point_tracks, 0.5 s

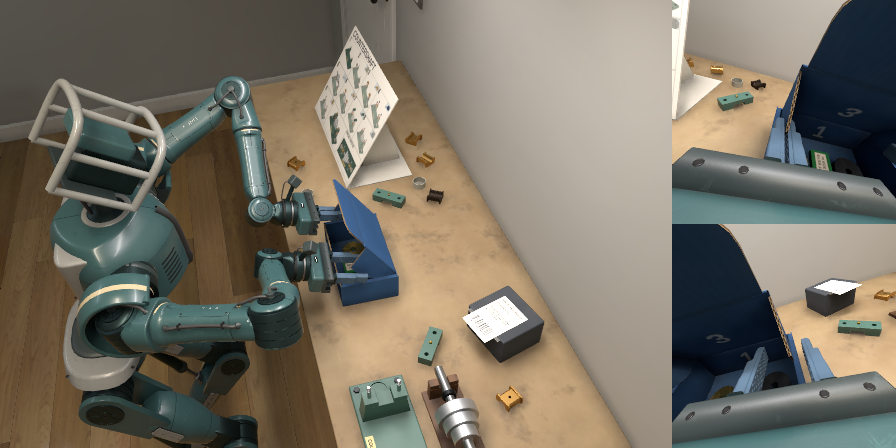R 54 100 1472, 97 4 25, 15 70 -70, 48. L 16 -25 1607, 95 1 30, 23 65 -73, 2. Base. Camera 1203, -7 -72 -69
0: (307.1, 265.8, 1.442)
1: (356.5, 256.2, 1.495)
2: (361.6, 278.6, 1.448)
10: (294.4, 212.3, 1.570)
11: (342.6, 215.7, 1.598)
12: (340.6, 210.1, 1.615)
base: (0.000, 0.000, 0.000)

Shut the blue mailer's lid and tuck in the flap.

0: (289.3, 264.5, 1.364)
1: (333.9, 261.1, 1.447)
2: (344.5, 279.2, 1.395)
10: (294.2, 212.4, 1.571)
11: (342.4, 215.6, 1.599)
12: (340.5, 210.4, 1.614)
